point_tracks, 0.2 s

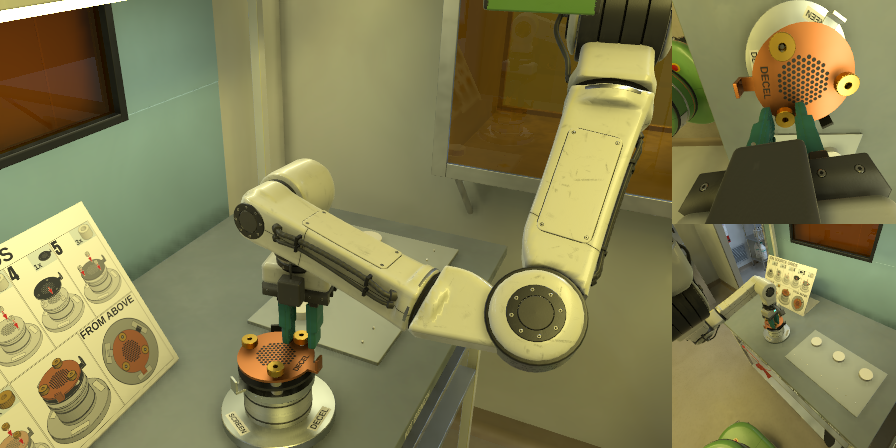R -50 159 927, -1 89 45, -96 -14 26, 28. Base. Camera 688, 0 -89 -45
0: (298.9, 261.3, 0.873)
1: (316.3, 336.4, 0.921)
2: (285.0, 330.3, 0.934)
base: (0.000, 0.000, 0.000)

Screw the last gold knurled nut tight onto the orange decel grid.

0: (298.9, 261.2, 0.874)
1: (313.6, 335.4, 0.924)
2: (287.8, 331.1, 0.932)
